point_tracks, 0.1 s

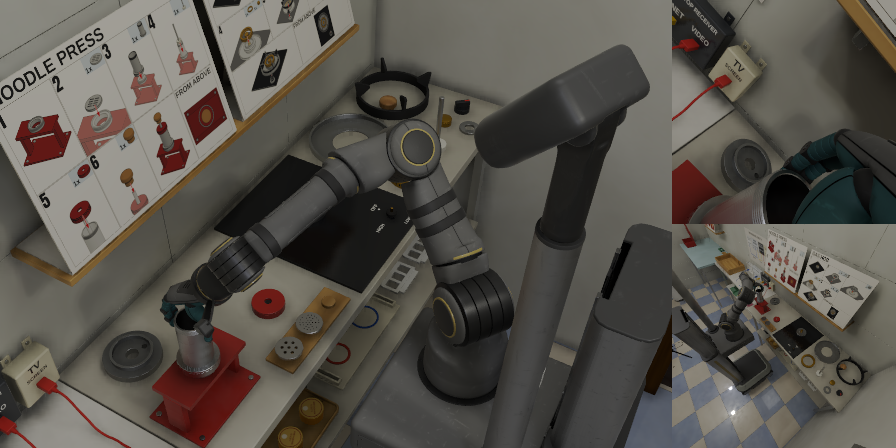R -235 165 1259, 1 73 69, -86 -34 38, 56, tips 14 2 104, 18 70 105, 3 71 105. Base. Camera 1186, 0 -73 -69
0: (177.5, 274.6, 1.177)
1: (207.4, 335.0, 1.245)
2: (170.2, 316.5, 1.273)
3: (0.014, 0.002, 0.104)
4: (0.018, 0.070, 0.105)
5: (0.003, 0.071, 0.105)
base: (0.000, 0.000, 0.000)

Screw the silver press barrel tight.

0: (178.6, 274.8, 1.176)
1: (214.4, 327.1, 1.256)
2: (163.5, 325.4, 1.259)
3: (0.013, 0.002, 0.104)
4: (0.018, 0.077, 0.105)
5: (0.004, 0.077, 0.105)
